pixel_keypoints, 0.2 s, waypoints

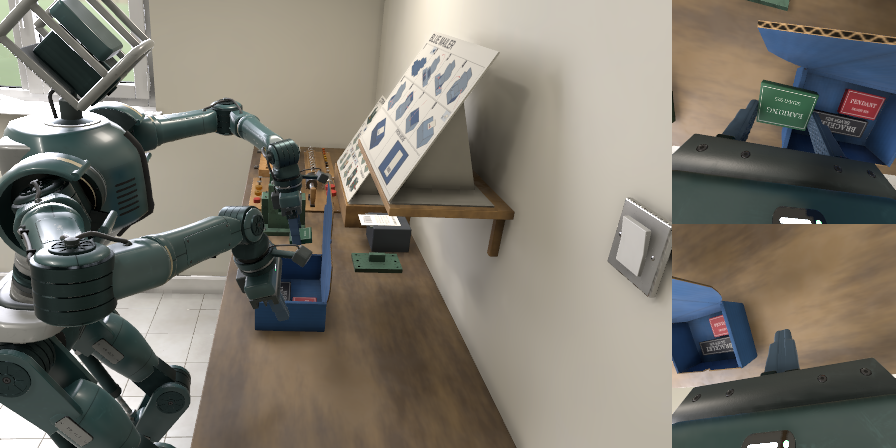R -99 163 996, 27 77 57, 3 59 -81, 0. L -98 24 1357, 12 90 41, 5 41 -91, 68. Base. Camera 1487, 7 -91 -40

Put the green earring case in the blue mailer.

R423559500446623502445638498 L454451480462529483462509479 B500500500
